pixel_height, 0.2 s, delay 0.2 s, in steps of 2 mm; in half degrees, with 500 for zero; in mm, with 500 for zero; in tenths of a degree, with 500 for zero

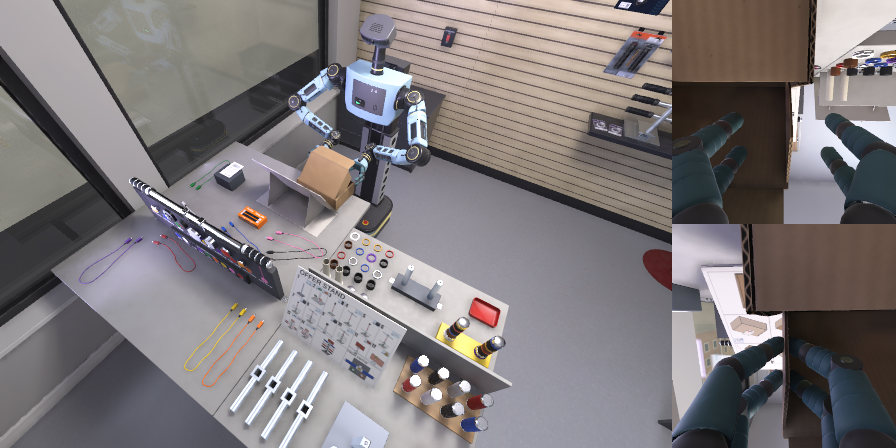R -108 1016 1228, -58 19 -79, 81 0 -59, 0, tips 19 -5 132, 19 8 131, -19 7 130, -19 -7 131. L 101 1013 1109, -58 19 -79, 81 0 -59, 75, tips 19 46 131, 19 -46 131, -19 -45 131, -19 46 131. Base. Camera 1930, 2 79 62, 100 -3 0

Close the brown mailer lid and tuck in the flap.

R310162456500500500500t500511495i500484492m500484491r500518490 L359177460503500498501t500500500i500500500m500500500r500501500
